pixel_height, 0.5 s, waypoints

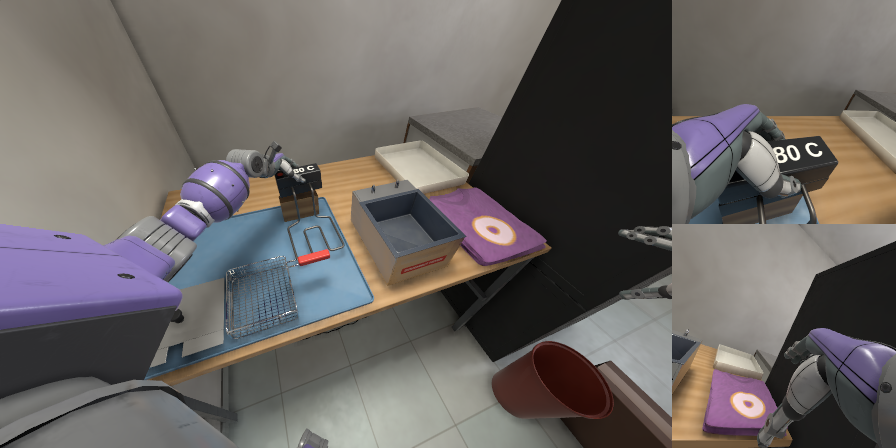R 561 357 248, -13 74 66, 11 -65 75, 96, tips 15 -12 123, 21 106 124, 4 106 125, -13 107 122. L -123 421 656, 67 71 23, 33 0 -94, 46, tips 15 -16 125, 20 -76 125, 4 -76 125, -13 -77 122. Base. Head 26 45. Camera 612, 0 71 71, 100 0 0

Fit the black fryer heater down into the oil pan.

R629263255t500500500i500500500m500500500r500500500 L324131342499501501485t504456484i500527493m501515496r501507499 B500500500
